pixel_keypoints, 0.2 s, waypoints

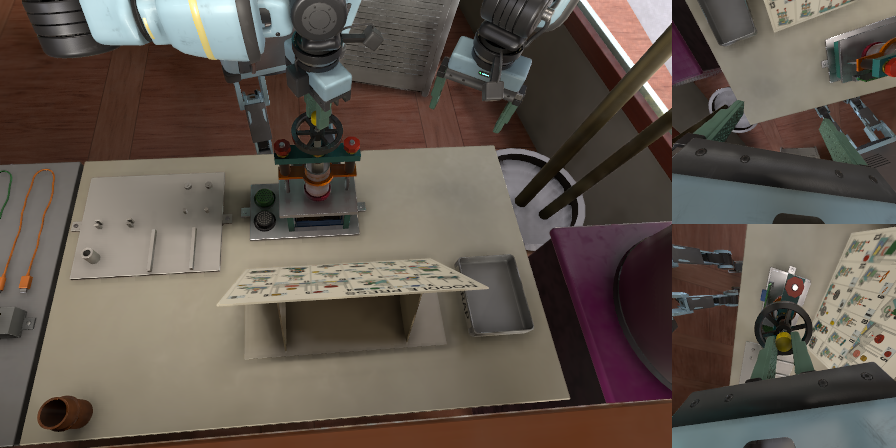R -32 -182 689, -4 44 90, 56 75 -35, 21. L 227 -194 710, -3 44 90, -90 -40 17, 106. Base. Camera 866, 4 -44 -90

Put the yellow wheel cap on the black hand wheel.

R480257508477335502484347512 L655249500 B500500500
